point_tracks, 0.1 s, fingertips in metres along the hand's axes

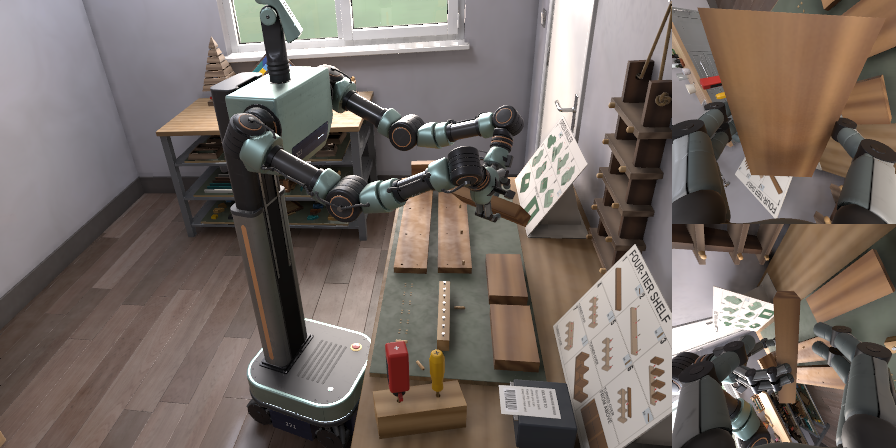R 416 -62 1341, 57 28 78, -43 90 -1, 64, tips 0 -41 145, 12 40 146, -12 40 146. L 414 -68 1456, -31 95 -11, 57 28 77, 93, tips 0 57 146, 12 -54 147, -12 -54 147. Base. Camera 1784, -10 -86 -51
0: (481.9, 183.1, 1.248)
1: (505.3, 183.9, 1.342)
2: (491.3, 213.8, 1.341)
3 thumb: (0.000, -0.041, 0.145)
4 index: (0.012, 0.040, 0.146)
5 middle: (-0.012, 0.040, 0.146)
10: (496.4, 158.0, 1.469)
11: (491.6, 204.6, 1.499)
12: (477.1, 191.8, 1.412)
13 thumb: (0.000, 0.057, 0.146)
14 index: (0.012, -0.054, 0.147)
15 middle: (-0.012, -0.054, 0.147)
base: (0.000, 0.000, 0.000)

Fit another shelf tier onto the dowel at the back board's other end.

0: (485.0, 188.8, 1.272)
1: (507.6, 190.6, 1.365)
2: (494.5, 216.7, 1.366)
3 thumb: (0.000, -0.036, 0.145)
4 index: (0.012, 0.035, 0.147)
5 middle: (-0.012, 0.035, 0.146)
10: (496.4, 157.6, 1.469)
11: (490.7, 203.5, 1.494)
12: (478.1, 192.3, 1.418)
13 thumb: (0.000, 0.015, 0.140)
14 index: (0.012, -0.020, 0.144)
15 middle: (-0.012, -0.021, 0.144)
